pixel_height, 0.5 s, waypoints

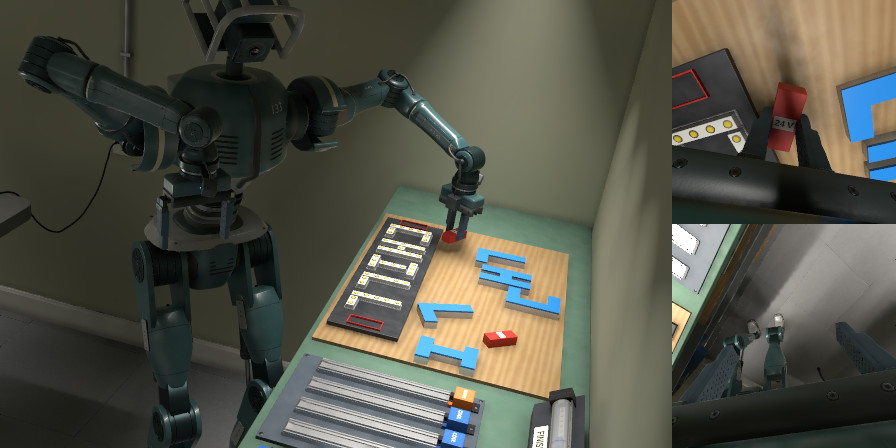R -174 689 1376, 0 100 0, -83 0 -56, 110. L 428 918 2022, -1 100 2, 68 2 -73, 27. Base. Camera 977, 5 42 91, 99 -12 0

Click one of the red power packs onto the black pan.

R194235288 L433219067499563501490 B500500500
